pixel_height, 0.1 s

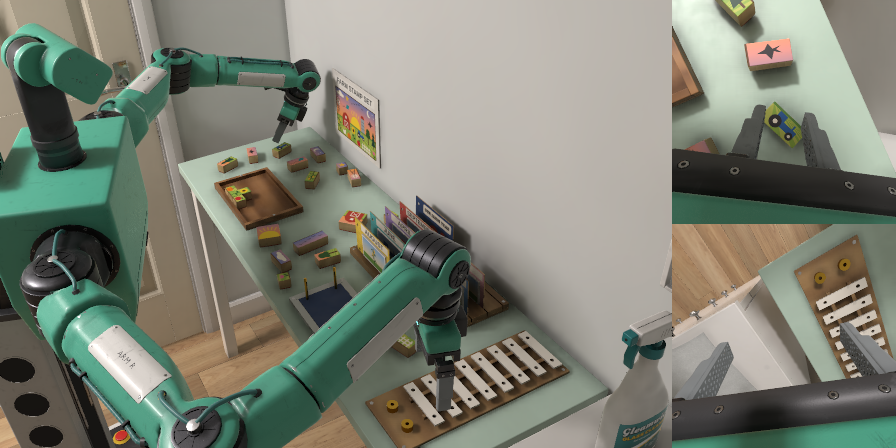R 97 784 737, 0 100 0, -15 0 99, 110. L -227 936 1841, -47 88 7, 12 -1 99, 37. Base. Camera 1004, -3 57 82, 100 6 0

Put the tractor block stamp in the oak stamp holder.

R431371221 L279132069501460479500 B500500500
